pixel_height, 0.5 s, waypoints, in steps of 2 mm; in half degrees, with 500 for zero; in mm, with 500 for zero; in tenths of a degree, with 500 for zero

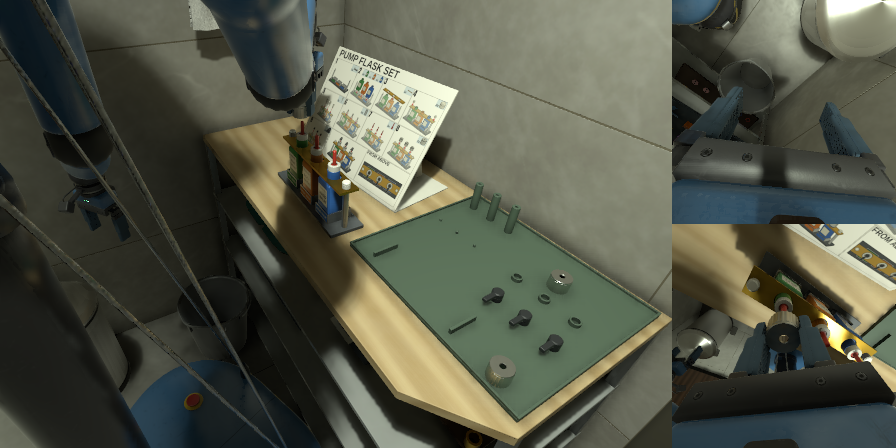R -72 364 903, 0 100 0, 96 0 -29, 37. L -579 684 842, 0 100 0, -92 0 40, 94. Base. Camera 1290, 2 61 79, 100 -2 0

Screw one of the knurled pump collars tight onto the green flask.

R301120446500500500492 L108229303 B500500500
